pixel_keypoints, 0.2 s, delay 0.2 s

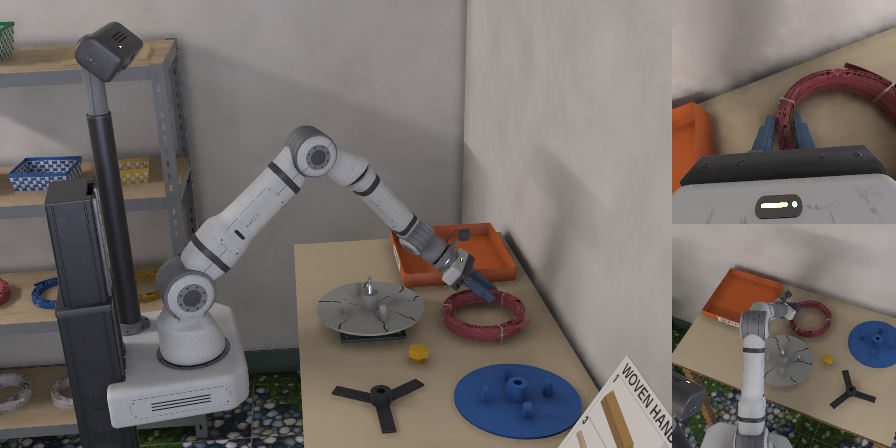R 374 167 2027, 79 61 2, -29 41 -86, 26. Base. Camera 1002, -4 -92 -40

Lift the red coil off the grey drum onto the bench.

R613560501652601495652607506
